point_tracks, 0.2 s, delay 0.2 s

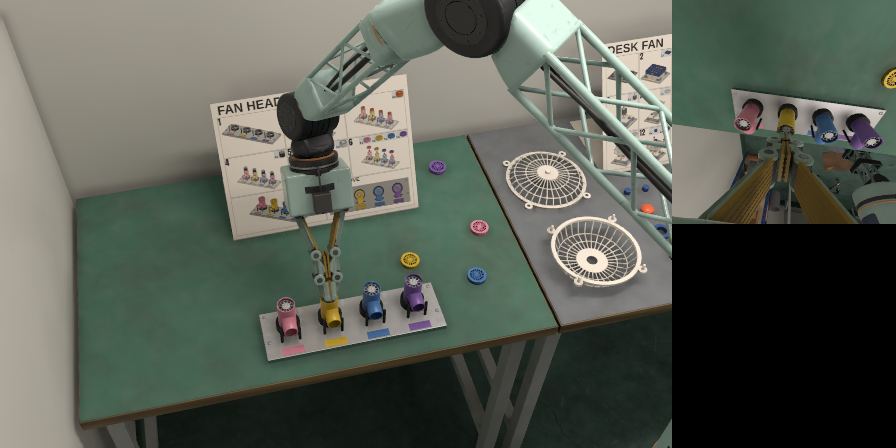R -14 121 1526, 10 94 33, 98 -16 14, 0. Base. Camera 2144, -1 -66 -75
0: (320.6, 227.6, 1.486)
1: (322.4, 287.5, 1.525)
2: (332.7, 285.7, 1.527)
base: (0.000, 0.000, 0.000)

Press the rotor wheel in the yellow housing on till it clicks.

0: (320.0, 233.4, 1.499)
1: (322.7, 292.6, 1.538)
2: (333.0, 290.6, 1.540)
